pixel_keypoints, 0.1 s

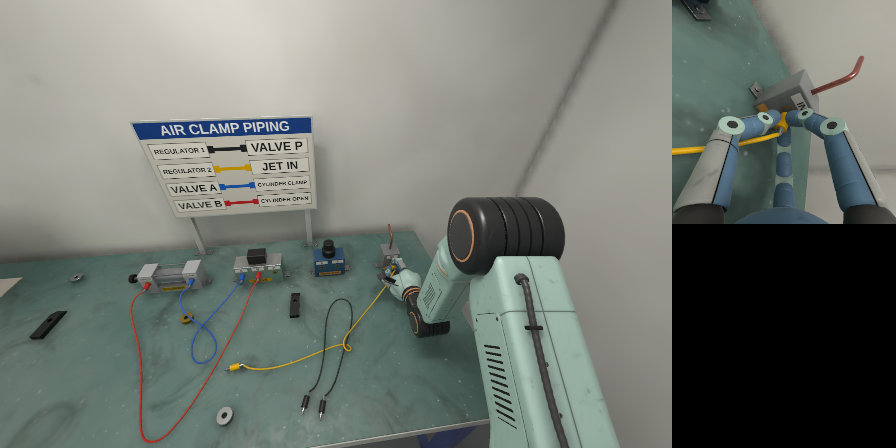R 191 142 838, -12 -35 93, 85 -52 -9, 9, tips 0 -13 146, 10 5 145, -12 7 146. Base. Head -7 38. Camera 1522, 0 -79 -61

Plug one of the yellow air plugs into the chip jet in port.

R570593503554564502559559503t500518490i479488485m524486483 B500500500
